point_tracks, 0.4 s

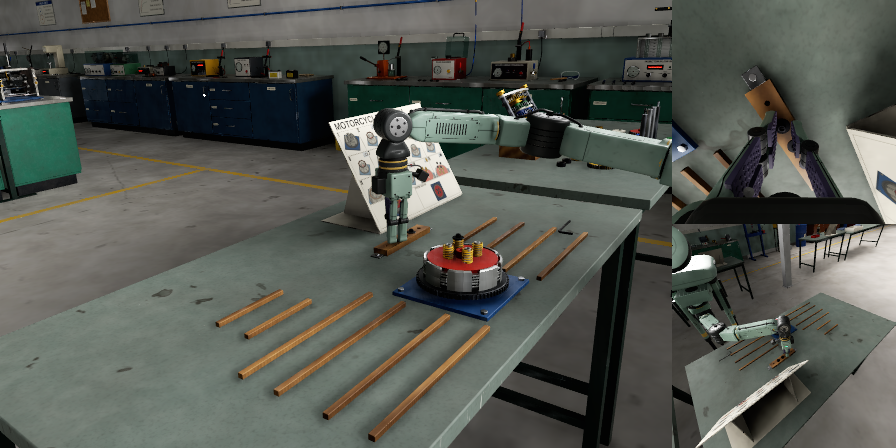R 133 20 1307, 4 95 31, -36 -27 89, 18. Base. Camera 468, -4 -95 -31
0: (392.3, 180.7, 1.271)
1: (396.9, 234.1, 1.291)
2: (389.3, 229.4, 1.324)
base: (0.000, 0.000, 0.000)

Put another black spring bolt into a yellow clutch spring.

0: (392.3, 180.6, 1.270)
1: (395.0, 233.0, 1.298)
2: (390.9, 230.4, 1.317)
